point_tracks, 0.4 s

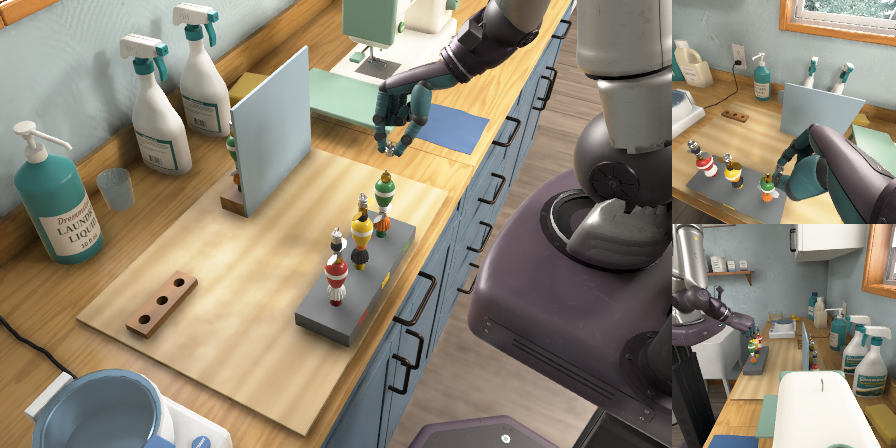R 82 -118 868, -24 93 29, -89 -33 33, 2, tips 16 34 124, 16 58 126, 6 44 66, -10 41 59, -21 40 54. Base. Camera 1608, 0 -72 -70
0: (412.3, 61.8, 0.833)
1: (397.0, 145.5, 0.864)
2: (383.4, 141.3, 0.871)
3: (0.016, 0.034, 0.124)
4: (0.016, 0.058, 0.126)
5: (0.006, 0.044, 0.066)
6: (-0.010, 0.041, 0.059)
7: (-0.021, 0.040, 0.054)
base: (0.000, 0.000, 0.000)

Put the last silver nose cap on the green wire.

0: (410.9, 65.0, 0.831)
1: (395.1, 148.6, 0.862)
2: (382.7, 144.8, 0.869)
3: (0.016, 0.041, 0.123)
4: (0.017, 0.052, 0.124)
